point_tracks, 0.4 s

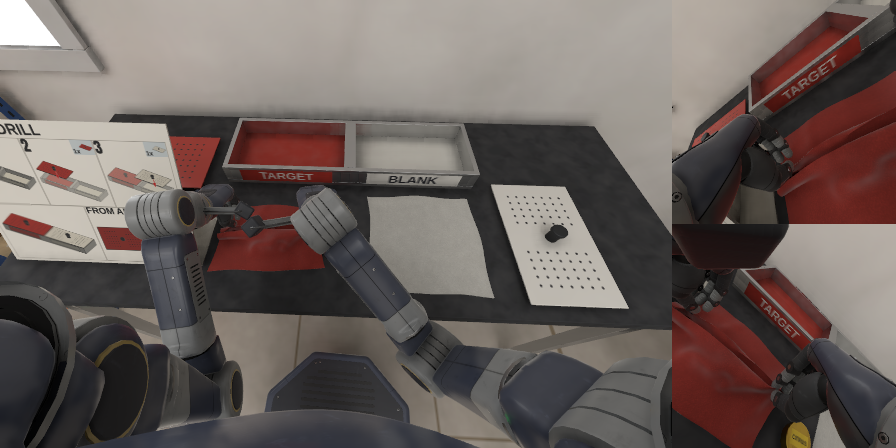R -54 -1 599, -3 48 88, -16 -87 47, 0, tips 16 31 123, 22 44 123, 4 45 125, -12 47 122, -28 49 109. L -233 -9 628, 1 50 87, 3 87 -50, 4, tips 15 -40 123, 21 -58 125, 4 -60 125, -13 -57 122, -29 -60 110. Base. Head 5 57. Camera 573, 0 -54 -84
0: (306.3, 190.1, 0.494)
1: (310.5, 226.4, 0.594)
2: (309.4, 218.4, 0.604)
3: (0.016, 0.031, 0.123)
4: (0.022, 0.044, 0.123)
5: (0.004, 0.045, 0.125)
6: (-0.012, 0.047, 0.122)
7: (-0.028, 0.049, 0.109)
10: (212.2, 186.8, 0.524)
11: (232.1, 223.6, 0.622)
12: (233.7, 214.7, 0.634)
13: (0.015, -0.040, 0.123)
14: (0.021, -0.058, 0.125)
15: (0.004, -0.060, 0.125)
16: (-0.013, -0.057, 0.122)
17: (-0.029, -0.060, 0.110)
base: (0.000, 0.000, 0.000)
head: (0.087, 1.002)

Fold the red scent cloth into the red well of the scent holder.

0: (306.3, 190.1, 0.494)
1: (310.6, 226.3, 0.595)
2: (309.4, 218.3, 0.604)
3: (0.017, 0.044, 0.119)
4: (0.020, 0.037, 0.120)
5: (0.005, 0.041, 0.122)
10: (213.0, 188.3, 0.528)
11: (231.4, 231.2, 0.617)
12: (235.4, 210.2, 0.646)
13: (0.015, -0.022, 0.124)
14: (0.021, -0.072, 0.126)
15: (0.004, -0.071, 0.125)
16: (-0.013, -0.073, 0.121)
17: (-0.027, -0.075, 0.109)
